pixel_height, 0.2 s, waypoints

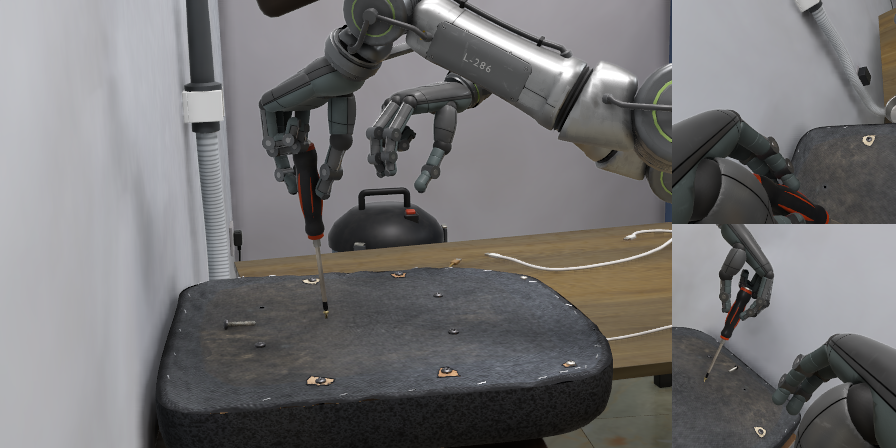R 84 298 1537, -33 87 -37, -78 -47 -42, 44, tips 18 24 148, 28 86 149, 8 86 149, -12 48 79, -26 47 71. L -40 257 1298, -10 99 2, 72 9 -68, 20, tips 18 -37 148, 28 -73 148, 7 -75 149, -12 -48 73, -25 -48 66. Camera 672, -1 23 97, 100 4 0

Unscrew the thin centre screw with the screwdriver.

R404172374499500500501t500500500m500501499r500500499l500500500 L314185411502468499485t501482494i499506497m499511496r500499497l500500497
